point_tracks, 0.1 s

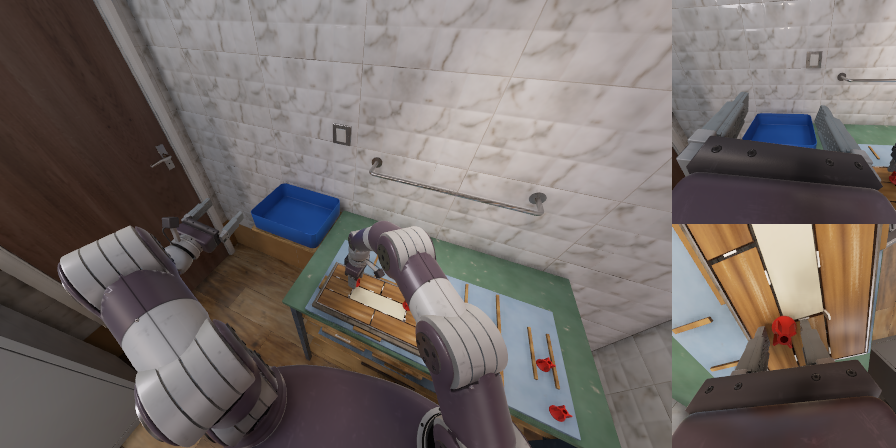R 75 211 852, 0 72 70, -53 59 -61, 45. L -326 -39 648, 34 -71 62, 92 37 -8, 94. Base. Camera 826, 0 -72 -70
0: (357.1, 259.5, 0.768)
1: (358.8, 272.4, 0.872)
2: (350.6, 285.0, 0.832)
10: (191.7, 240.9, 0.574)
11: (239.8, 216.9, 0.644)
12: (205.1, 202.4, 0.653)
base: (0.000, 0.000, 0.000)

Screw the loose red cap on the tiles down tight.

0: (357.1, 259.4, 0.768)
1: (355.2, 271.3, 0.875)
2: (354.6, 286.1, 0.829)
10: (191.7, 240.8, 0.574)
11: (239.8, 216.9, 0.644)
12: (205.1, 202.3, 0.653)
